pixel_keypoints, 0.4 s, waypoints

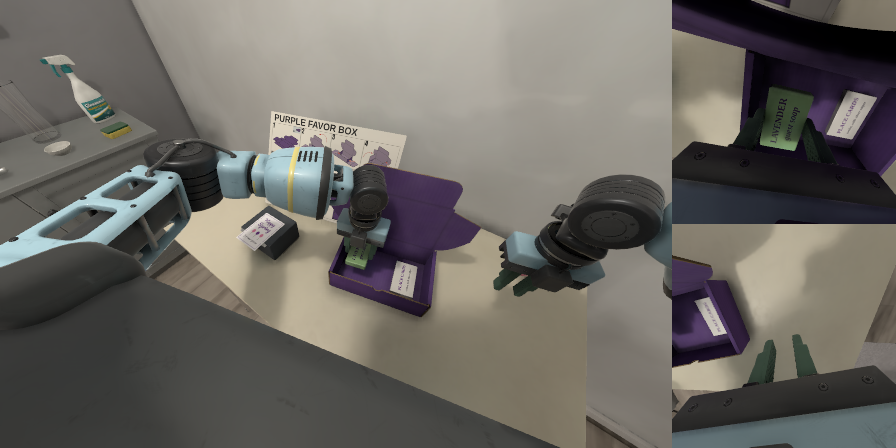R 333 119 429, -1 65 76, 94 27 -22, 25. L 62 70 581, 1 64 77, 94 27 -23, 51. Base. Head 20 50. Camera 573, 0 -64 -77

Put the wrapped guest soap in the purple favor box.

R720539502658583503687596501 L525518592536563576507549580 B500500500
